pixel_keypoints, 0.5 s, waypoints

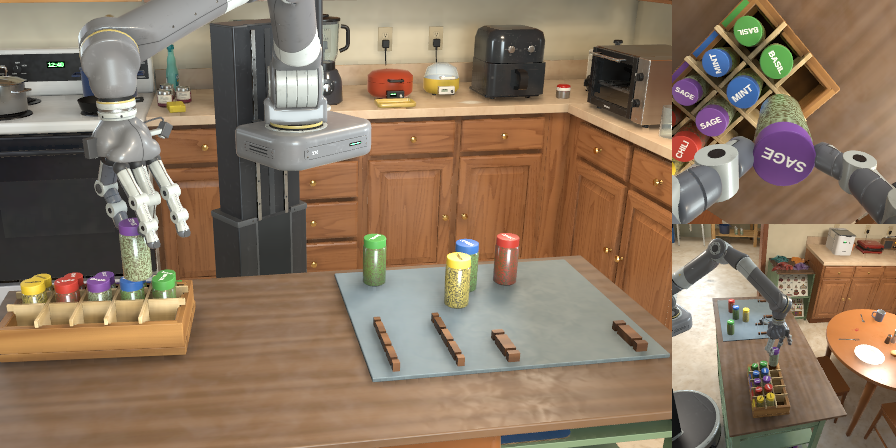R -341 -6 1248, 4 94 33, 76 19 -62, 39, tips 0 -32 176, 30 95 176, 0 30 178, -30 96 176. Base. Camera 660, 0 -94 -35

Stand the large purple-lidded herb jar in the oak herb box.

R238401491242501487256509494t500515496i500500500m500476492r500500500 B500500500
